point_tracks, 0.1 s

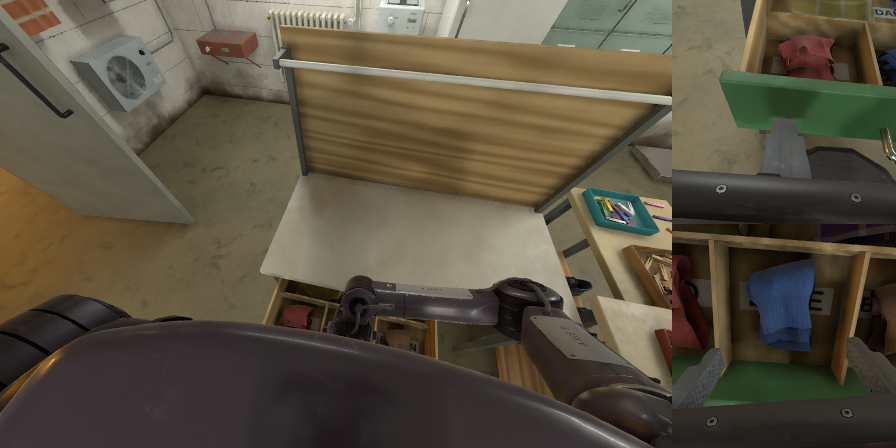R 35 326 653, 0 50 87, 100 5 -3, 110. L -208 423 629, 15 -30 94, 98 17 -11, 0. Base. Head 12 56. Camera 1526, 0 -56 -83
0: (349.2, 331.6, 0.549)
1: (324.7, 333.4, 0.655)
2: (369.3, 336.4, 0.651)
10: (236.6, 421.9, 0.516)
11: (264.2, 374.3, 0.628)
12: (257.5, 372.6, 0.630)
base: (0.000, 0.000, 0.000)
head: (0.201, 0.978)

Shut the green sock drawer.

0: (351.5, 331.6, 0.546)
1: (326.7, 333.2, 0.652)
2: (371.5, 336.3, 0.648)
10: (237.0, 421.1, 0.518)
11: (264.4, 373.9, 0.631)
12: (257.7, 372.2, 0.633)
